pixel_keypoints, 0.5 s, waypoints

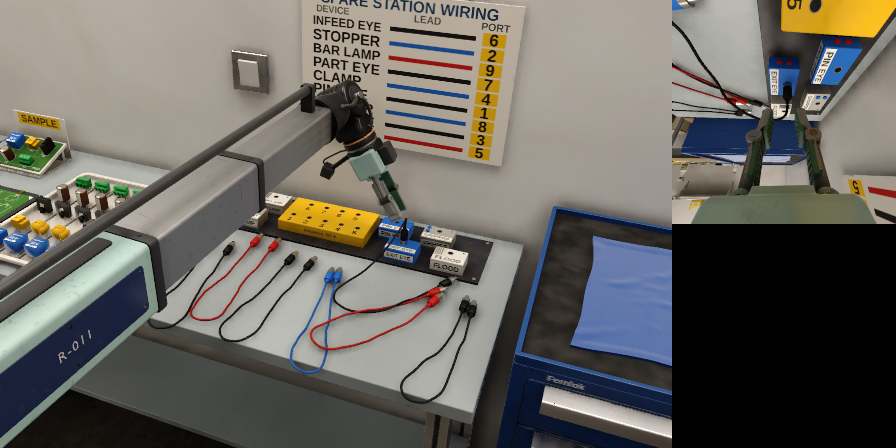R 115 -30 1295, 47 83 30, 29 -47 84, 28. Base. Camera 753, 1 -86 -52

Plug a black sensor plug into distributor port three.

R534399460579473465564471468 B500500500
